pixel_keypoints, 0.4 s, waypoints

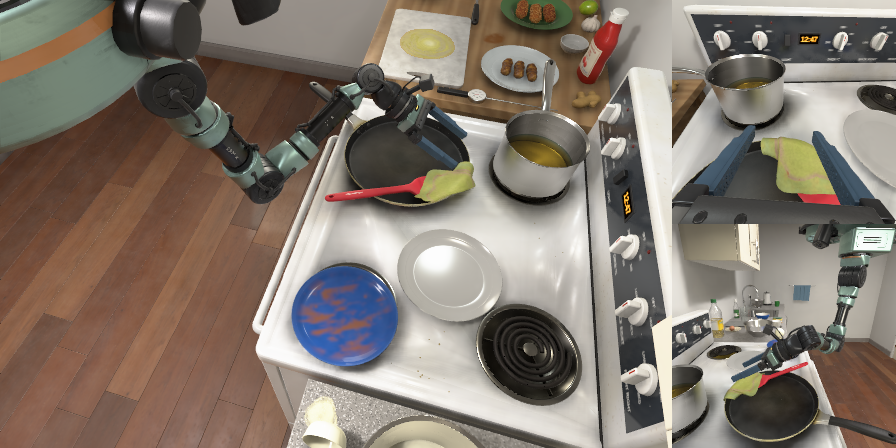R 262 -167 959, 81 53 24, -38 79 -48, 80. Camera 804, 0 -57 -82

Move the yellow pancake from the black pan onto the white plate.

R569366522612398528600443525
